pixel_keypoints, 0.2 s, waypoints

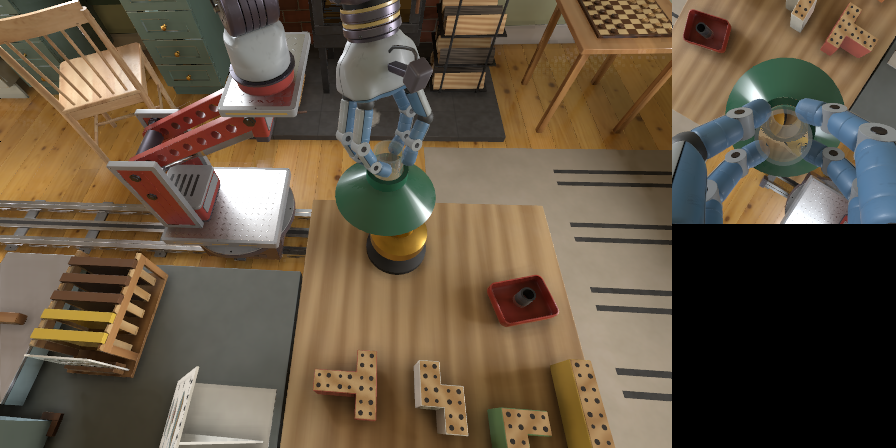R 70 -90 454, 21 73 65, -88 43 -20, 18, tips 19 -17 146, 18 17 145, -18 20 146, -18 -20 146. Base. Camera 702, -6 -51 -86

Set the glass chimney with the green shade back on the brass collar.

R569208498584350497570361503t499516493i500477489m500476490r500525489 B499500500
